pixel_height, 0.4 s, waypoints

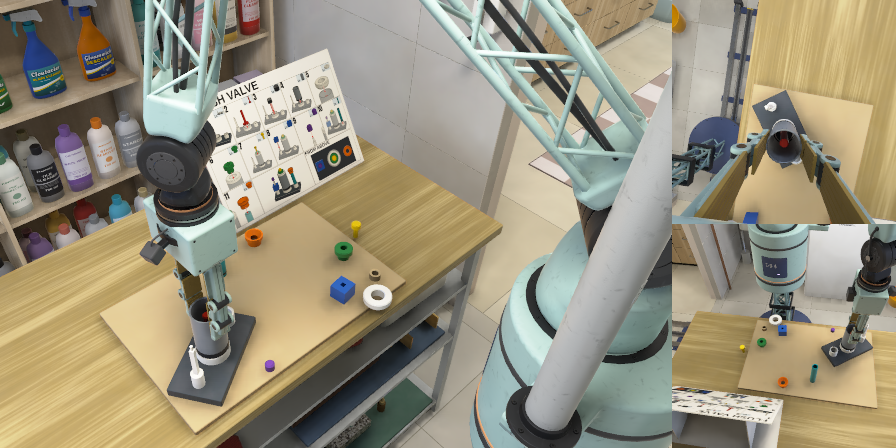R -195 810 663, 0 100 0, -71 0 71, 57. Camera 946, 2 67 74, 100 -3 0

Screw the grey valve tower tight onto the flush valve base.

R206313135500572500498
